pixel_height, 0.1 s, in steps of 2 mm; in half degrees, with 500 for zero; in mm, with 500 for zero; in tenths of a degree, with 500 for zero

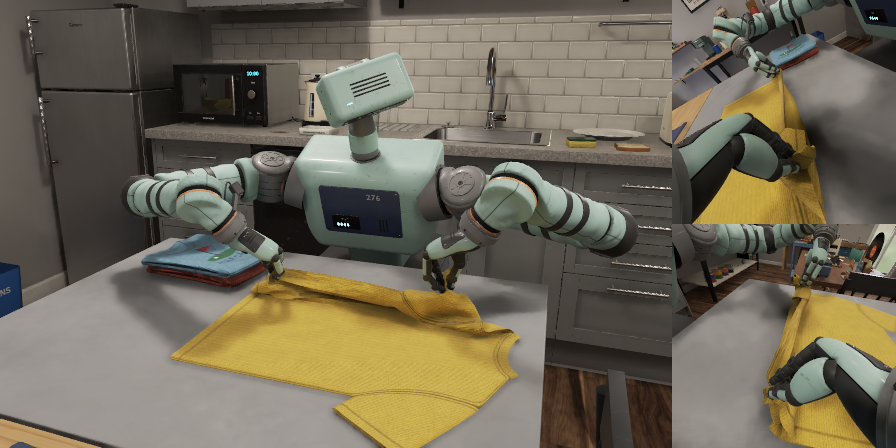R -114 391 1015, 20 81 54, 83 16 -54, 0, tips 11 29 105, 18 39 105, 3 41 106. L 180 367 890, 10 96 27, 99 -7 -12, 0, tips 13 -30 105, 18 -42 106, 5 -43 106. Base. Camera 1242, 0 28 96, 100 0 0

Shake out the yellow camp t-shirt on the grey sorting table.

R273271425503500499500t507541477i496476486m502485491 L442288434504499498499t506461477i496525485m499513492 B500500500
